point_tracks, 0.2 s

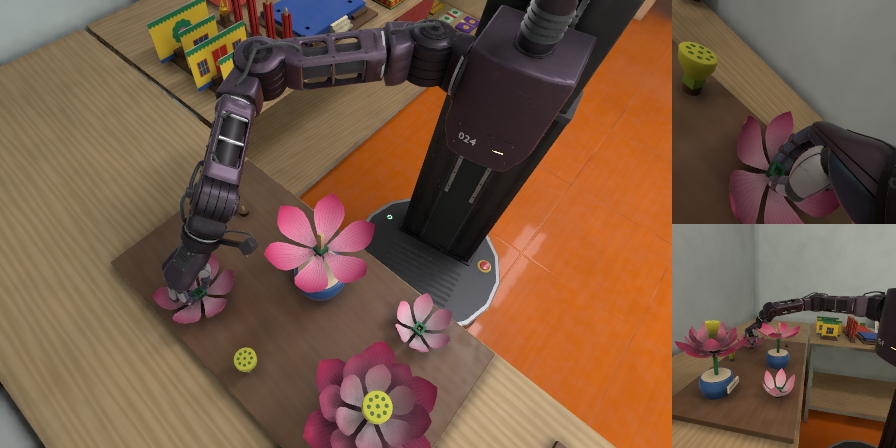R -250 121 735, -4 51 86, -66 63 -41, 14, tips 13 26 104, 20 53 105, 6 53 105, -8 33 50, -18 33 45. Base. Camera 752, 4 -52 -86
0: (178.1, 261.1, 0.632)
1: (204.8, 283.1, 0.742)
2: (189.6, 296.3, 0.728)
3: (0.013, 0.026, 0.104)
4: (0.020, 0.053, 0.105)
5: (0.006, 0.053, 0.105)
6: (-0.008, 0.033, 0.050)
7: (-0.018, 0.033, 0.045)
base: (0.000, 0.000, 0.000)

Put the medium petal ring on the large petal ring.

0: (176.3, 249.0, 0.606)
1: (198.1, 278.3, 0.711)
2: (189.3, 286.5, 0.702)
3: (0.014, 0.036, 0.101)
4: (0.019, 0.048, 0.103)
5: (0.005, 0.049, 0.103)
6: (-0.008, 0.034, 0.049)
7: (-0.018, 0.033, 0.044)
